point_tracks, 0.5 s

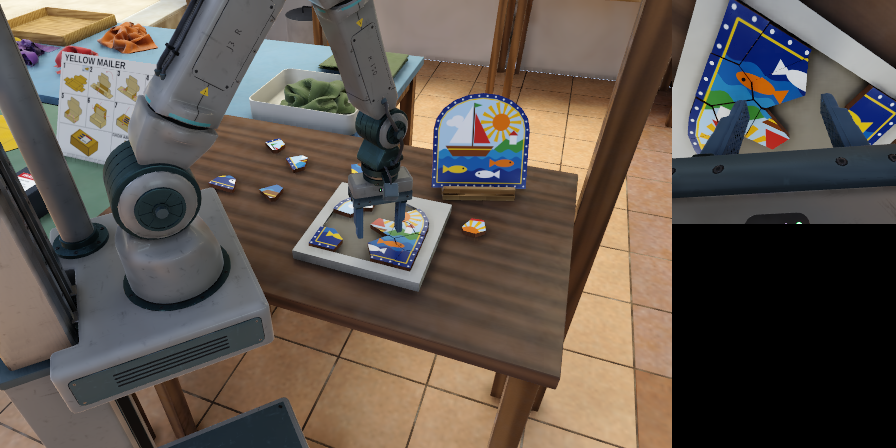R 84 8 1002, 3 79 62, -98 15 -15, 67. Base. Camera 690, -3 -79 -62
0: (379.3, 175.1, 0.928)
1: (399.4, 223.5, 1.008)
2: (356.3, 230.4, 0.996)
base: (0.000, 0.000, 0.000)

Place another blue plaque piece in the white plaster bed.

0: (350.8, 144.8, 0.999)
1: (359.6, 184.6, 1.104)
2: (342.6, 206.7, 1.042)
